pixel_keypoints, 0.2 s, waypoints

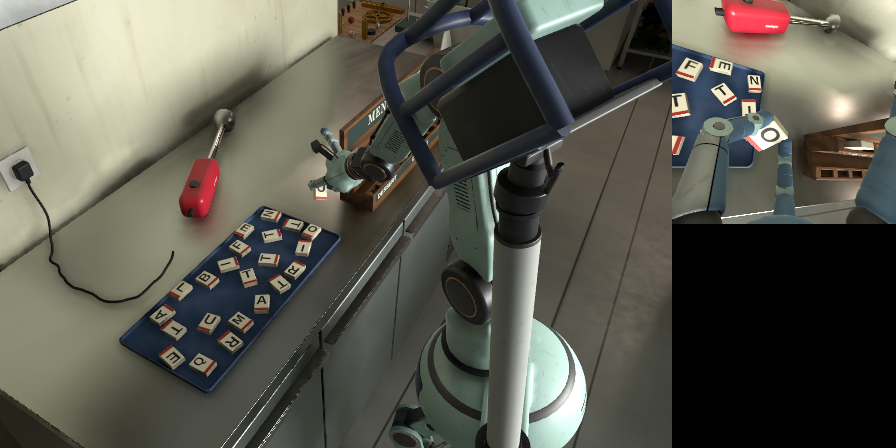R -35 -108 1339, -51 10 85, 74 -45 50, 92, tips 0 -24 146, 98 57 127, -21 14 147. Base. Camera 971, -1 -75 -66

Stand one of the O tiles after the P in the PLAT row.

R534404520491423524519395513t500507497i500500500m506492497
